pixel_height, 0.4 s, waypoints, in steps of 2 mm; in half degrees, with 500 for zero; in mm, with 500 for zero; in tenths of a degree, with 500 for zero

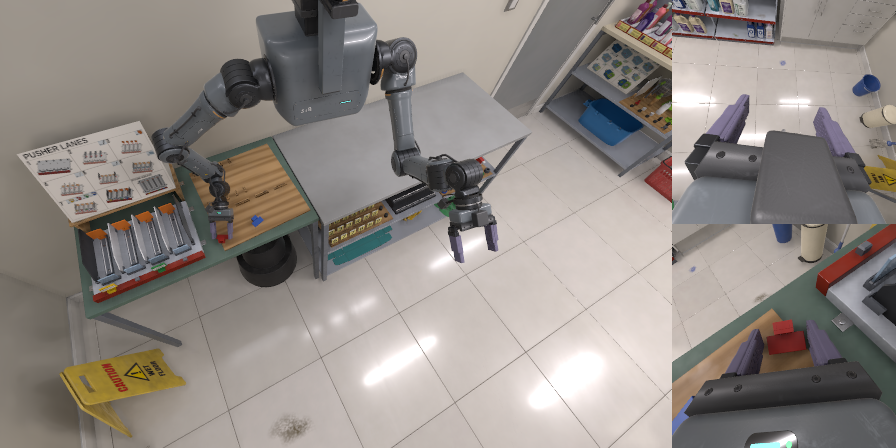R -455 1196 613, 1 64 -76, -100 0 -1, 61. L 402 710 331, 26 62 -74, -94 0 -33, 94. Base. Camera 2075, 4 87 50, 100 -4 0

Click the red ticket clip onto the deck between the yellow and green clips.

R221235442500500500480
